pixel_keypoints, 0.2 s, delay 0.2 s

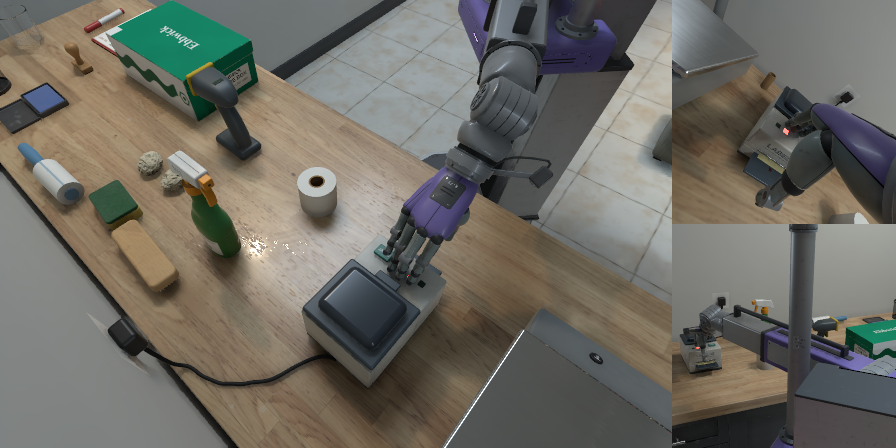R 143 47 619, -6 65 76, -67 53 -51, 93, tips 15 -10 122, 21 103 119, 4 105 123, -13 105 119, -28 102 98. Camera 643, -3 -57 -82

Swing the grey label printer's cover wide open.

R609469487t500500500r500500500
